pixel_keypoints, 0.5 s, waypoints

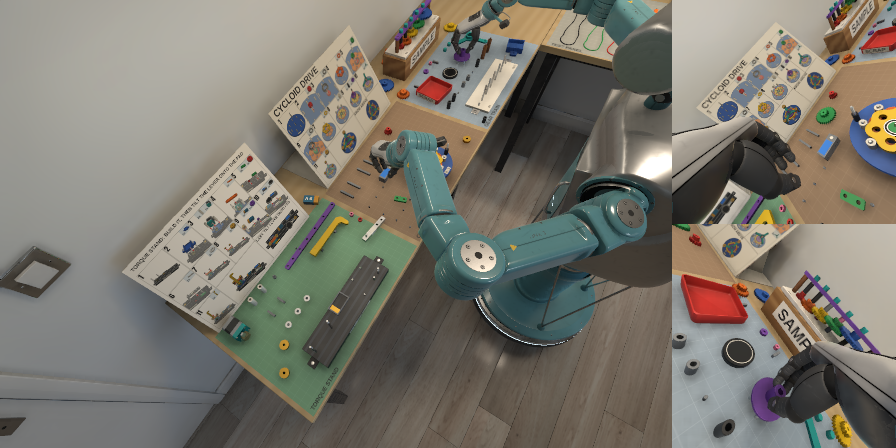R 476 -650 1278, 13 47 87, -96 -17 23, 13, tips 16 33 124, 24 62 125, 6 61 125. L 138 -147 943, 13 47 87, 63 64 -43, 16, tips 15 -31 125, 24 -63 126, 7 -63 126. Base. Camera 916, -13 -47 -87

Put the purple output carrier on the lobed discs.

R636162450632215455626215453t500508498i500497499m500496499 L549375500553425500544413500t500501500i500500500m500500500 B500500500
